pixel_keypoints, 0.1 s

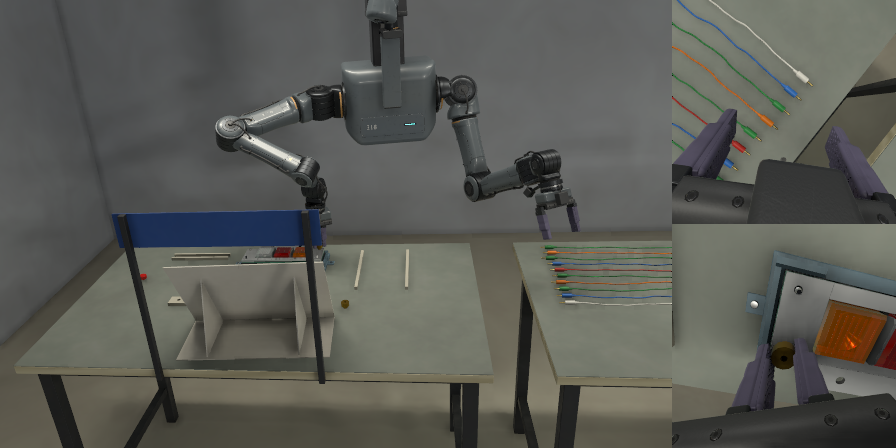R -59 67 2070, 8 91 40, -96 18 -22, 23. L 662 22 1740, 22 97 1, -93 21 -31, 94. Base. Camera 958, -7 -91 -40

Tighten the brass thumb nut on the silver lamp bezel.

R479480500487527496477527504 L714450500 B500500500
